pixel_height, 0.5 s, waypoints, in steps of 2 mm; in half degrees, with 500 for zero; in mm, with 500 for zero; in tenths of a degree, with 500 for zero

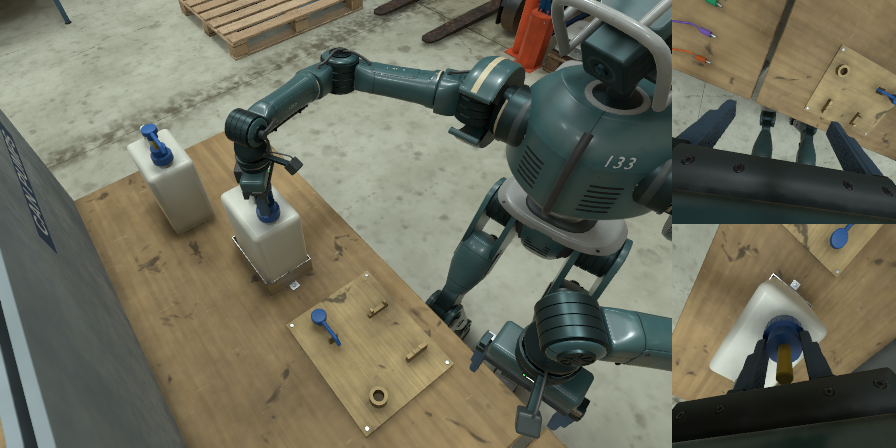R -190 711 626, 0 100 0, -5 0 -100, 38. L 222 639 193, 0 100 0, -74 0 67, 110. Base. Camera 1718, -4 78 62, 100 5 0

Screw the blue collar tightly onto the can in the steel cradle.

R266202503500623500494 L514390540 B500500500
